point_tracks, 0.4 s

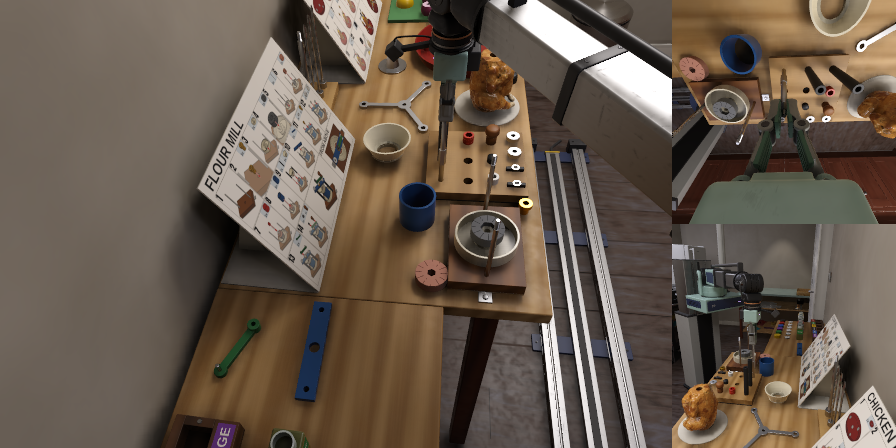R 198 -203 905, 10 64 76, 16 -77 62, 7. Camera 779, -11 -64 -76
0: (449.8, 49.5, 0.813)
1: (445.0, 114.4, 0.896)
2: (445.3, 105.1, 0.913)

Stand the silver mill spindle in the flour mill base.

0: (458.9, 27.3, 0.760)
1: (452.9, 97.4, 0.845)
2: (453.0, 90.2, 0.857)
